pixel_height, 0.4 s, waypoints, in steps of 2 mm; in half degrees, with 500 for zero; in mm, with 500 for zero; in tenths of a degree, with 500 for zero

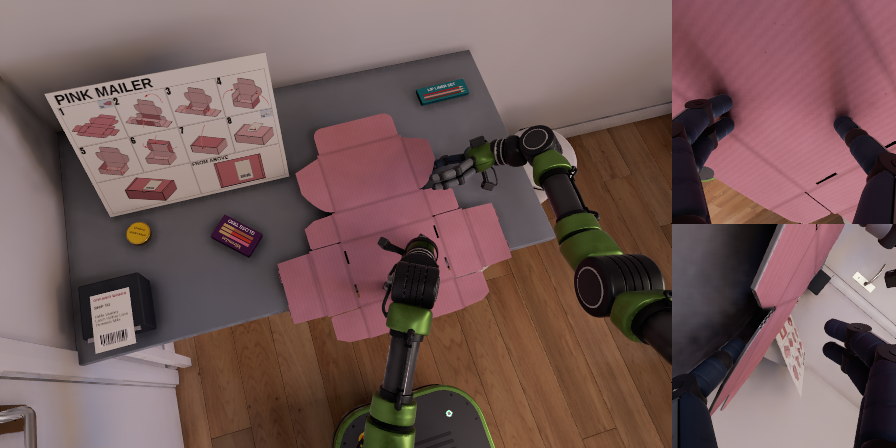R 272 950 482, -92 26 -29, 2 -72 -70, 72, tips 0 -45 146, 12 44 147, -12 44 147. L 200 988 270, -5 99 14, 50 -9 86, 92, tips 0 56 145, 12 -54 146, -12 -54 146. Base. Camera 1770, 5 94 35, 100 -5 0

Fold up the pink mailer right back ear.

R437168425503493504501t500500500i500500500m500500500 L401266386482500494502t500500500i500496500m500498500 B500500500
